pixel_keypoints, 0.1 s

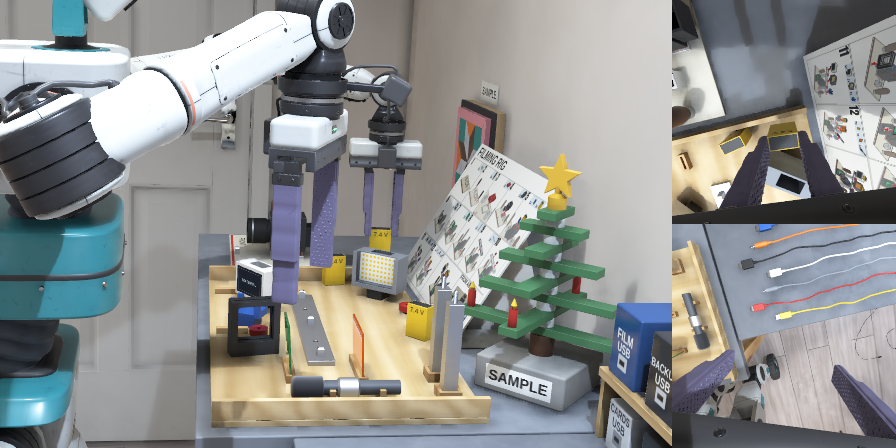R -33 50 986, -5 97 24, -24 22 -95, 128. L 83 9 1756, -5 97 24, 100 4 4, 37. Base. Camera 535, 5 -97 -24

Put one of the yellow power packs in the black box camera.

R473401500 L539393510547488511524487507 B500500500
